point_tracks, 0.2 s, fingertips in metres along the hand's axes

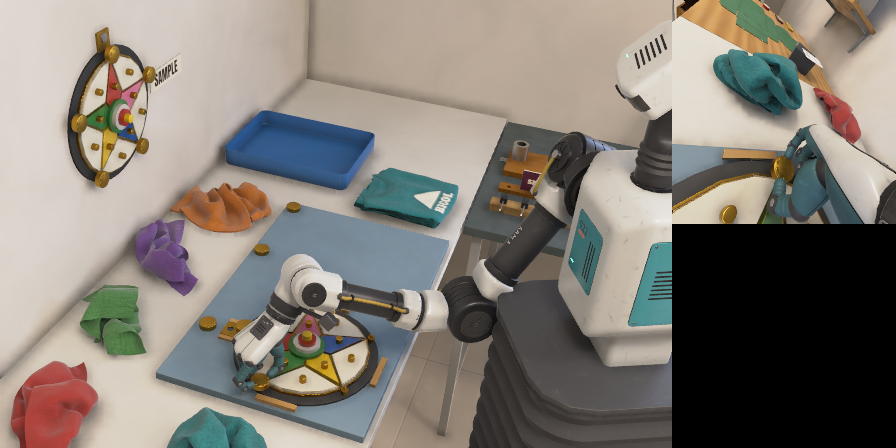R -144 298 1531, -6 83 55, -77 31 -56, 18, tips 18 23 106, 18 68 108, 7 45 62, -10 43 56, -22 42 51. Base. Camera 1938, 5 -83 -55
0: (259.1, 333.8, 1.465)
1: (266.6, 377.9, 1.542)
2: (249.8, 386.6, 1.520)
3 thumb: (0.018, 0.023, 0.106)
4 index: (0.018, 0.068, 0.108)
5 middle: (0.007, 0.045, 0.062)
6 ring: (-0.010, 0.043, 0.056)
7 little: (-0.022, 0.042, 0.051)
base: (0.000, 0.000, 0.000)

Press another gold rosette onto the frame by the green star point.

0: (258.5, 332.6, 1.463)
1: (263.3, 378.4, 1.537)
2: (253.0, 383.7, 1.523)
3 thumb: (0.019, 0.040, 0.100)
4 index: (0.021, 0.050, 0.100)
6 ring: (-0.011, 0.042, 0.056)
